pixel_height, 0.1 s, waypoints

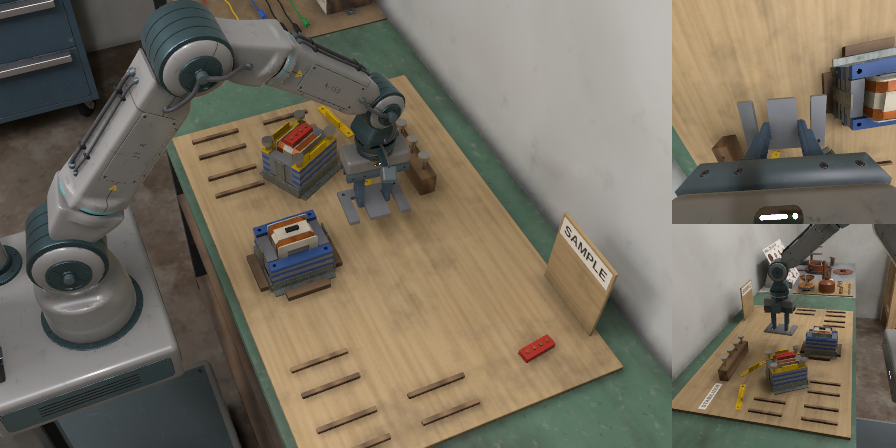R 61 1032 961, 0 100 2, -96 1 -30, 38. Base. Camera 1138, 0 76 66, 100 1 0

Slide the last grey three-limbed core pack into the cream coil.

R356206126499597501463 B500500500
